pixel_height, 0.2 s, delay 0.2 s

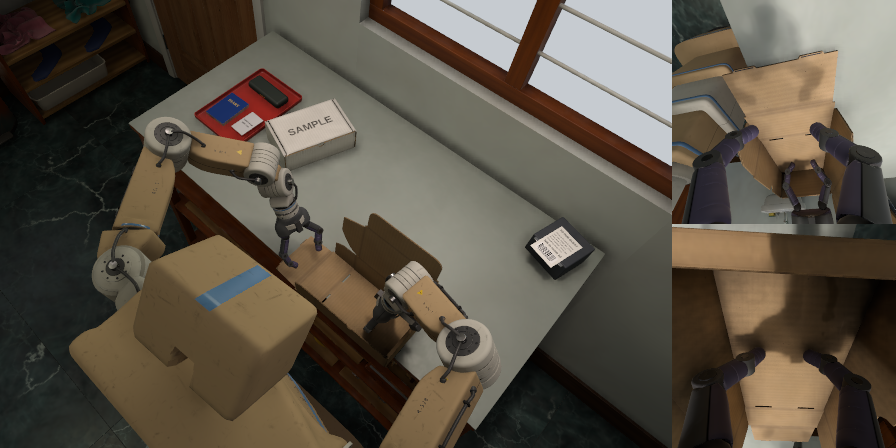R 136 1209 464, -14 98 13, -67 0 -74, 43, tips 0 -30 145, 0 30 145. L -48 1165 614, 29 91 -31, 78 -3 63, 59, tips 0 38 146, 0 -38 147. Base. Camera 1227, 2 85 52, 100 -2 0

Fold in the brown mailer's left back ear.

R377318009499500500501t500498501i500501501 L321241047511537487500t500500500i500500500
